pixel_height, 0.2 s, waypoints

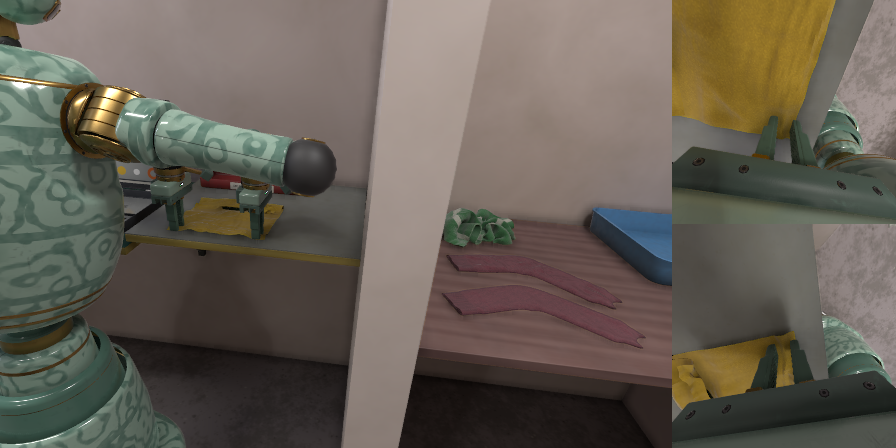R -168 426 841, 0 100 1, -11 1 -99, 19. L -375 426 859, 0 100 0, -11 0 -99, 19. Base. Camera 499, 3 42 91, 100 -7 0

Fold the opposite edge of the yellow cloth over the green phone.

R258231069500500500491 L177224068500500500491 B500500500
